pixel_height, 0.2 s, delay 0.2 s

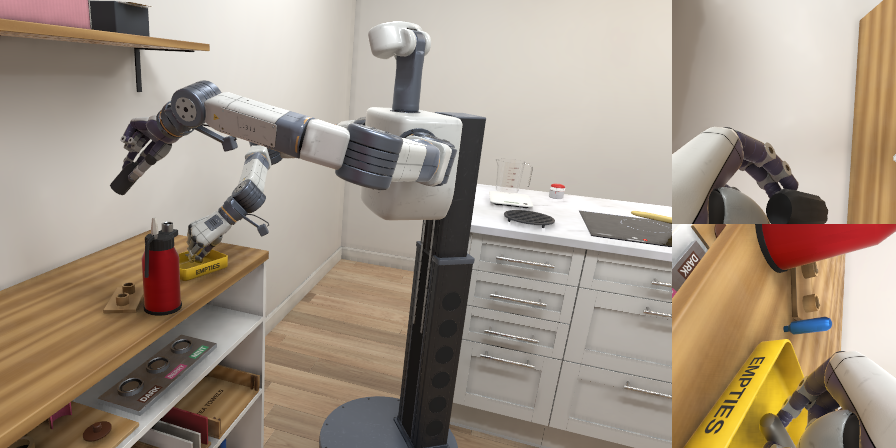R -354 509 1281, -45 84 30, -56 0 -83, 4, tips 15 34 124, 15 61 125, 7 45 63, -10 43 56, -22 42 51. L -394 213 980, -60 79 -14, 44 18 -88, 27, tips 15 -26 124, 23 -68 125, 6 -68 125, -10 -43 56, -22 -42 51. Base. Camera 546, 2 29 96, 100 -6 0

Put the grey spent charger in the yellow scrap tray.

R195262018500499500499t500499500i500501500m500500500r500500500l500500500 L132170333500500500485t501485496i499509498m500507497r500500500l501500500 B500500500
